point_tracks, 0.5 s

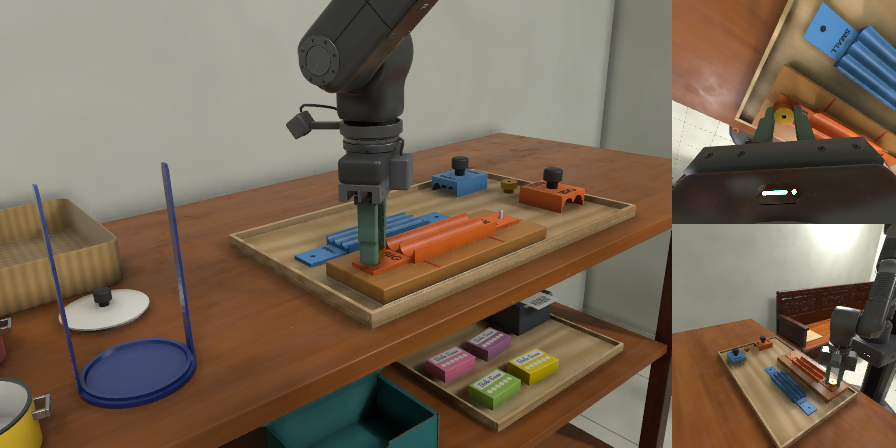R 44 28 711, 4 94 33, 30 -33 90, 26. Camera 322, -4 -94 -33
0: (370.4, 147.5, 0.671)
1: (367.2, 254.3, 0.690)
2: (376.8, 240.0, 0.732)

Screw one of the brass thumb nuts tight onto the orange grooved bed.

0: (370.1, 147.4, 0.671)
1: (372.7, 256.9, 0.682)
2: (372.2, 237.6, 0.740)
